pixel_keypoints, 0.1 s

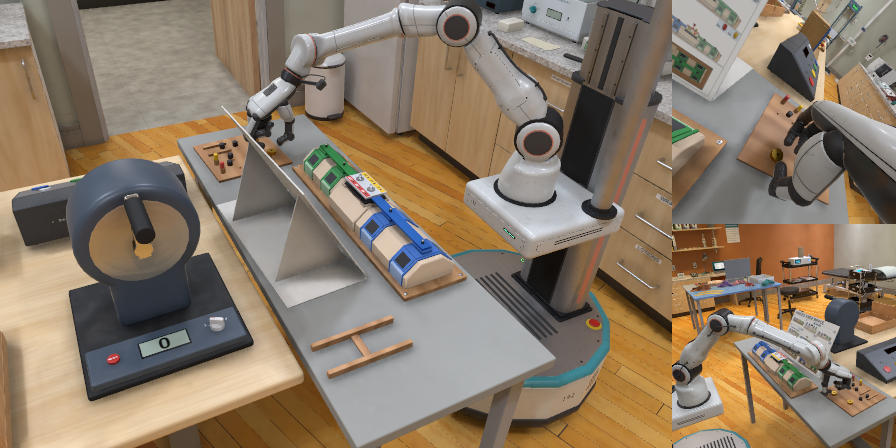R -188 -222 1658, -1 81 59, -89 25 -37, 19, tips 24 38 155, 24 95 157, 9 61 105, -14 57 93, -30 56 85. Base. Camera 825, 2 -81 -59

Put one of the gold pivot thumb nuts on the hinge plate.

R432334502440389501429392503t500500500i500500500m500500499r500500500l500500500 B500500500
